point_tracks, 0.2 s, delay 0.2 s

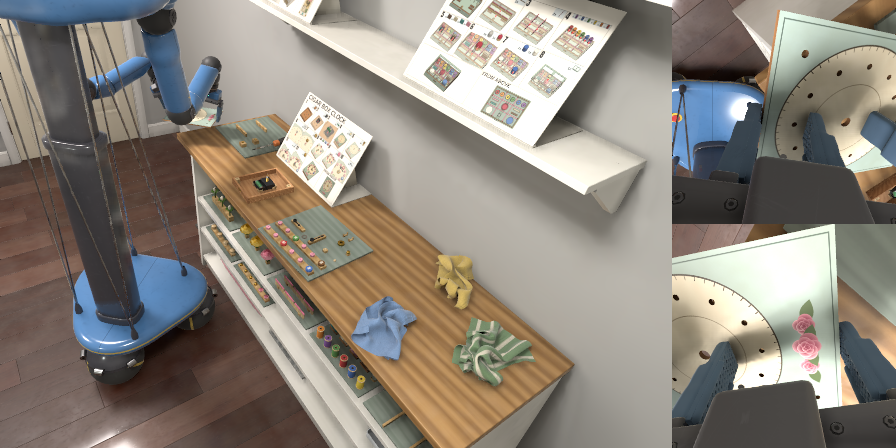R -553 -466 2065, -25 75 61, 96 28 5, 90. L -697 -491 2072, 24 79 56, 96 -12 -25, 38. Base. Camera 1862, 10 -78 -61
0: (208.4, 88.5, 1.991)
1: (193.6, 110.6, 2.063)
2: (218.5, 118.0, 2.068)
10: (160.5, 82.4, 2.004)
11: (179.0, 107.8, 2.064)
12: (167.0, 110.2, 2.079)
base: (0.000, 0.000, 0.000)

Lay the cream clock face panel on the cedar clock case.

0: (208.2, 88.5, 1.991)
1: (193.3, 110.5, 2.062)
2: (217.8, 117.9, 2.068)
10: (160.9, 82.4, 2.003)
11: (179.4, 107.7, 2.063)
12: (167.8, 110.2, 2.078)
base: (0.002, -0.006, -0.044)
